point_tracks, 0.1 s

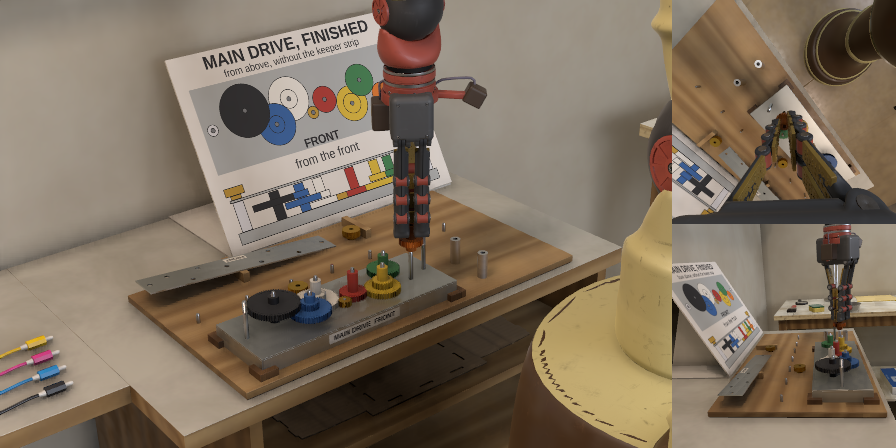R 96 -6 1434, 4 90 42, 1 42 -91, 11. Camera 732, -3 -90 -43
0: (408.9, 130.4, 1.383)
1: (409.0, 213.4, 1.448)
2: (410.8, 223.7, 1.420)

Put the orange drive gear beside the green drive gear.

0: (409.0, 134.8, 1.385)
1: (409.2, 219.2, 1.446)
2: (410.4, 226.0, 1.427)
